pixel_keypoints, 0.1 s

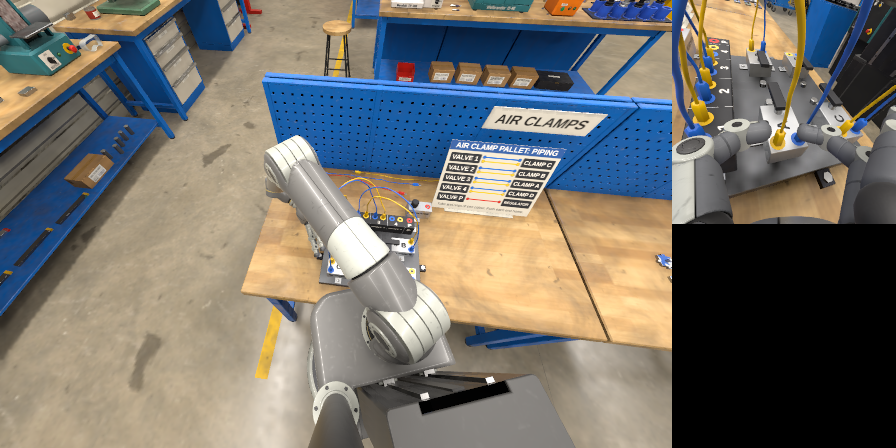R 1 21 915, 81 59 7, -43 66 -62, 29, tips 0 -27 158, 30 123 159, 0 25 160, -30 122 159. Base. Camera 890, 0 -52 -85

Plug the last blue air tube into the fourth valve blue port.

R471477502499496506492512499t500497500i500502498m500503500r500503497 B500500500
